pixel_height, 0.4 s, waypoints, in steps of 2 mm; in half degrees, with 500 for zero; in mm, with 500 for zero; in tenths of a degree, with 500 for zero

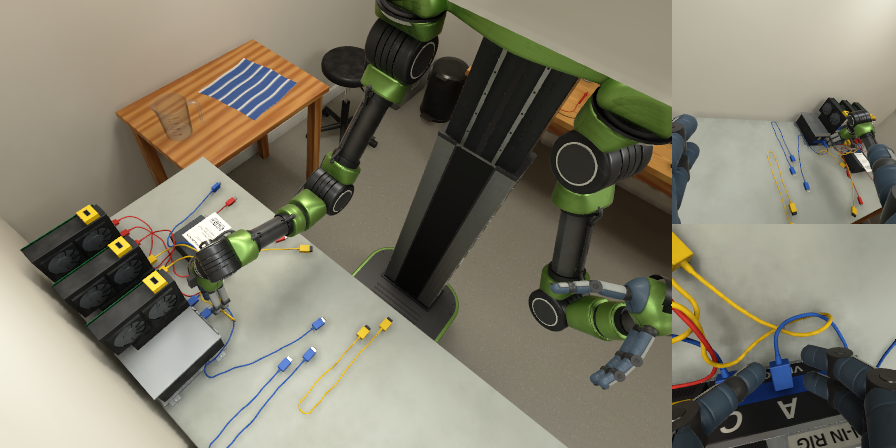R -245 995 412, -2 98 -20, 72 -13 -68, 27, tips 0 -23 146, 12 21 146, -12 22 147. L 428 589 209, -91 29 -29, -38 -34 86, 126, tips 0 75 145, 12 -74 147, -12 -74 147. Base. Camera 1934, 6 83 55, 100 -7 0

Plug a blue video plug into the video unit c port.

R236291477442556503501t500500500i500500500m500500500 L581331673 B500500500
